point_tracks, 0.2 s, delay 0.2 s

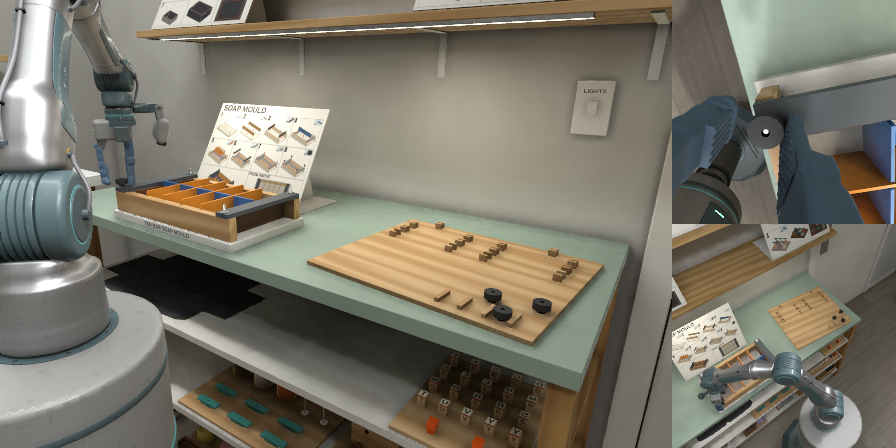R -522 -111 1190, -1 95 30, 90 -13 42, 38. Base. Camera 359, 1 -95 -30
0: (120.3, 130.0, 1.154)
1: (113.9, 179.6, 1.178)
2: (139.0, 177.5, 1.202)
base: (0.000, 0.000, 0.000)

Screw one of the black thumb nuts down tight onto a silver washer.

0: (120.5, 130.0, 1.160)
1: (115.4, 180.2, 1.175)
2: (137.5, 176.5, 1.218)
